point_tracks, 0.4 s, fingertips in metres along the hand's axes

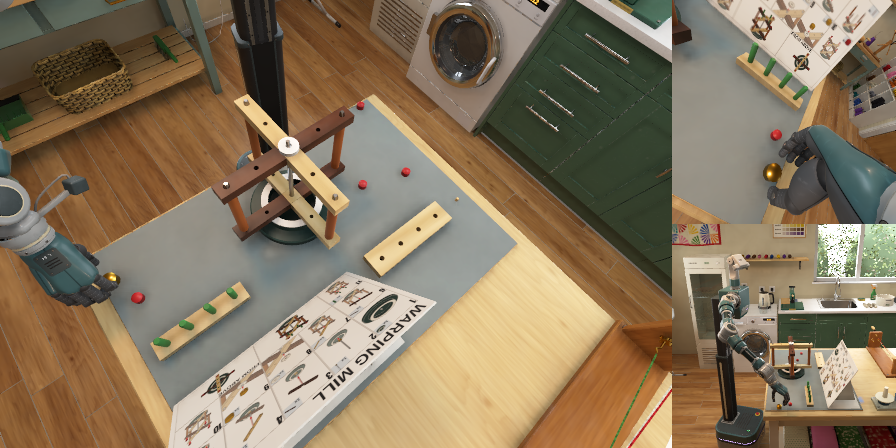R -465 99 646, -19 28 94, 60 79 -11, 44, tips 15 18 125, 21 76 125, 4 76 126, -12 77 122, -28 78 110. Base. Camera 726, 9 -41 -91
0: (64.4, 262.8, 0.533)
1: (91.7, 260.1, 0.649)
2: (108.3, 286.0, 0.642)
3 thumb: (0.015, 0.018, 0.125)
4 index: (0.021, 0.076, 0.125)
5 middle: (0.004, 0.076, 0.126)
6 ring: (-0.012, 0.077, 0.122)
7 little: (-0.028, 0.078, 0.110)
base: (0.000, 0.000, 0.000)

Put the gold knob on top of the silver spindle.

0: (65.4, 263.1, 0.535)
1: (92.4, 260.2, 0.652)
2: (109.0, 286.0, 0.645)
4 index: (0.021, 0.076, 0.126)
7 little: (-0.028, 0.078, 0.109)
